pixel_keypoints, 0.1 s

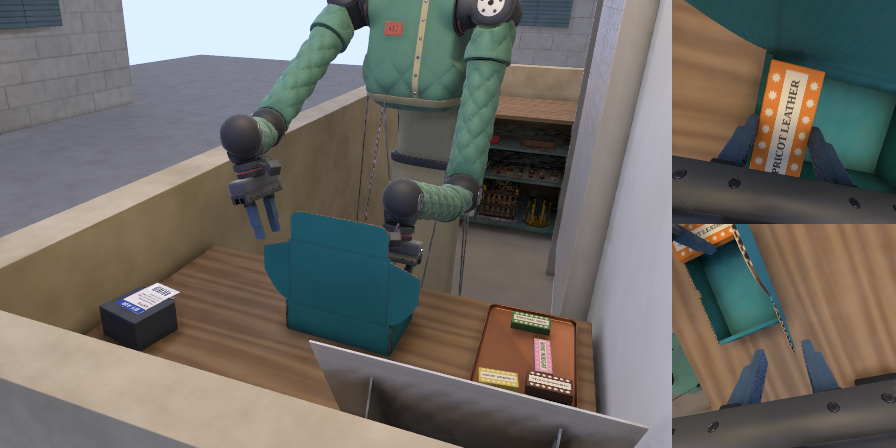R -148 12 1185, 24 95 22, -55 32 -77, 40. L 117 149 1205, -13 98 16, -91 -18 37, 55. Base. Camera 709, 2 -92 -39

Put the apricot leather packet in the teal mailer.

R416427500 L544518513523592511549601514 B500500500
